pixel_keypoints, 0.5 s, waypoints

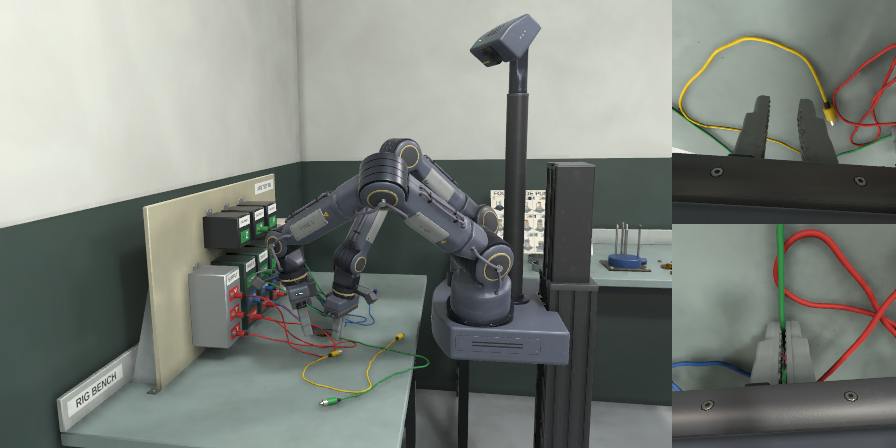R 2 307 1563, -16 95 27, -52 15 -84, 3. L -70 250 1347, 22 95 21, -18 -17 97, 22. Base. Camera 574, -2 -99 -16

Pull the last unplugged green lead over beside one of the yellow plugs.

R535601479532658483525662481 L458584500 B500500500
